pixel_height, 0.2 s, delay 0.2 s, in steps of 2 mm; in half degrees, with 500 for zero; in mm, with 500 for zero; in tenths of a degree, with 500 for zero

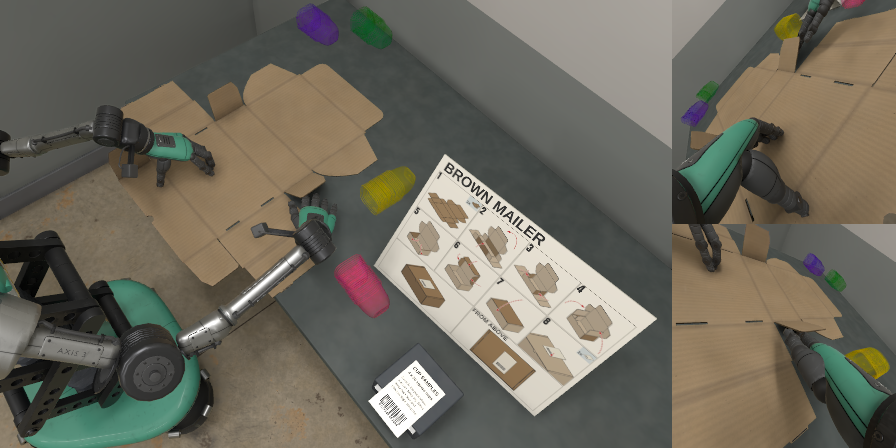R -50 971 501, -13 99 0, 11 2 99, 29, tips 55 104 74, 27 144 96, 5 153 102, -17 142 101, -40 123 85. L -332 956 655, -2 100 -1, -94 -2 -33, 96, tips 16 12 123, 21 -105 124, 4 -106 125, -13 -107 121, -28 -102 104. Base. Camera 1794, 2 87 49, 100 -2 0

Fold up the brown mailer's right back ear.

R309236404531489488501t500500500i500500500m500500500r500502497l500501499 L185178415498501504500t500500500i500500500m502502502r500500500l499496498 B500500500
